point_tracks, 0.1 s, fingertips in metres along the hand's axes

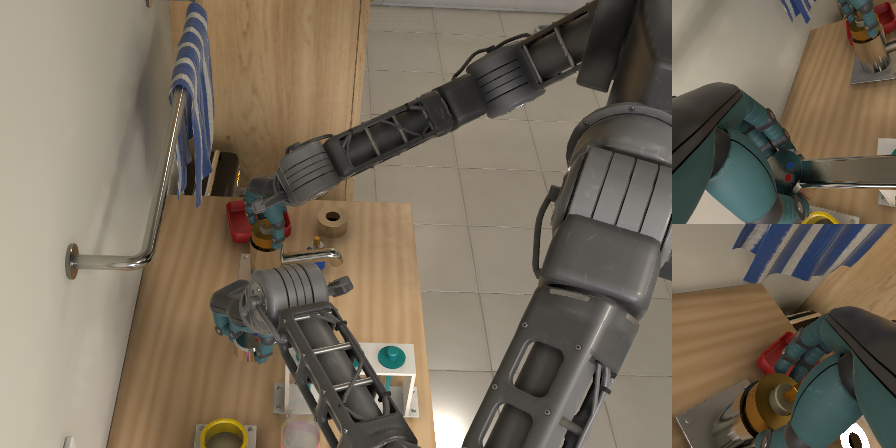R -116 9 1507, -6 73 68, -50 -61 62, 53, tips 15 13 124, 24 81 126, 6 81 125, -10 40 66. L -117 159 1210, -5 73 68, 62 56 -55, 36, tips 16 -20 124, 24 -71 126, 7 -71 126, -10 -43 56. Base. Camera 1155, 5 -73 -68
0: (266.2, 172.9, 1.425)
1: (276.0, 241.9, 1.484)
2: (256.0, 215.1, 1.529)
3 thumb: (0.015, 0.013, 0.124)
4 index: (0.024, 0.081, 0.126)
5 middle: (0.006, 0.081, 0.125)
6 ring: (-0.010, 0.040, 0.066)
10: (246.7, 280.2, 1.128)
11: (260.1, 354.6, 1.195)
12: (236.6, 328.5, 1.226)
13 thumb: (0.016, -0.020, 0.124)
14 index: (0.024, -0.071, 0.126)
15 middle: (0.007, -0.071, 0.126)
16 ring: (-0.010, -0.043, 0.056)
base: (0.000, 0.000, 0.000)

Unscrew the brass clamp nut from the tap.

0: (265.4, 173.3, 1.425)
1: (264.9, 241.7, 1.483)
2: (266.1, 215.2, 1.530)
3 thumb: (0.015, 0.018, 0.124)
4 index: (0.023, 0.076, 0.126)
5 middle: (0.006, 0.076, 0.125)
6 ring: (-0.010, 0.041, 0.065)
10: (246.6, 280.0, 1.128)
11: (256.8, 350.7, 1.199)
12: (239.7, 331.7, 1.221)
13 thumb: (0.019, -0.054, 0.113)
14 index: (0.021, -0.051, 0.120)
15 middle: (0.006, -0.055, 0.120)
16 ring: (-0.010, -0.042, 0.056)
